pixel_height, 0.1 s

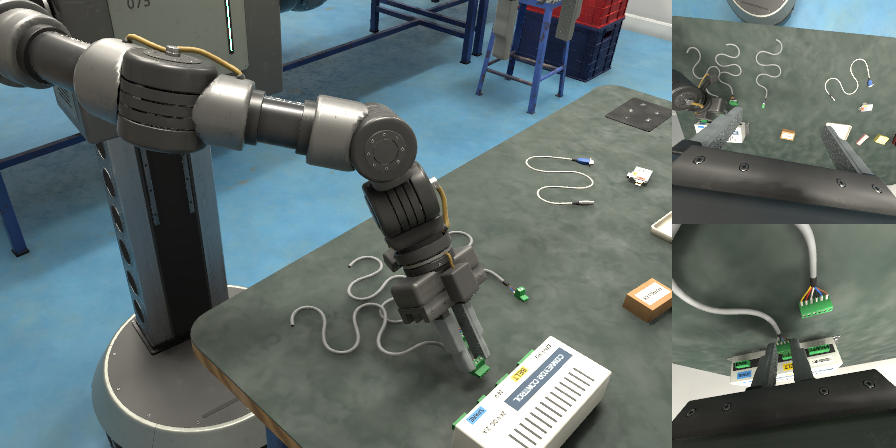R 168 577 531, 43 78 -45, 72 0 69, 19. L 255 281 796, 0 100 0, 82 0 58, 110. Camera 611, 0 58 81, 100 -1 0

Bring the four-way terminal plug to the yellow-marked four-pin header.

R478356038501501500481 L534038330
